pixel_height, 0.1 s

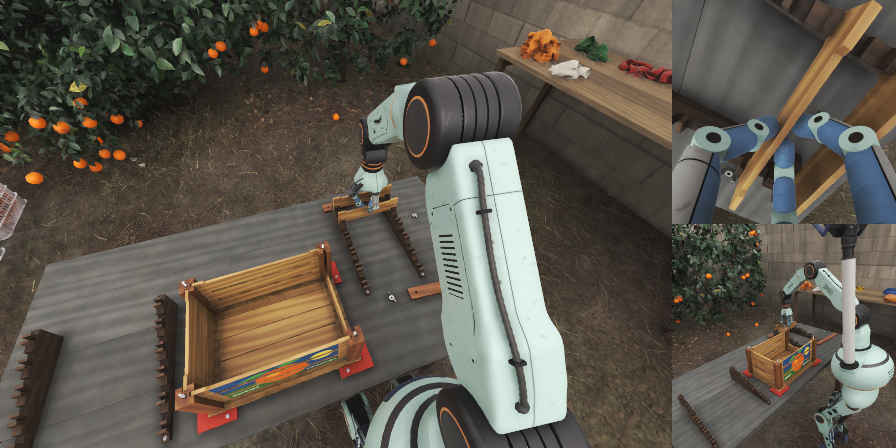R 102 618 558, 2 100 -7, -32 7 95, 13, tips 0 -13 147, 13 8 147, -12 7 147. Base. Head -18 52. Camera 721, 0 79 62, 100 0 0

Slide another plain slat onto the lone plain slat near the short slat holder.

R367206099500500500493t500500500i495497500m504497500 B500500500 E500500
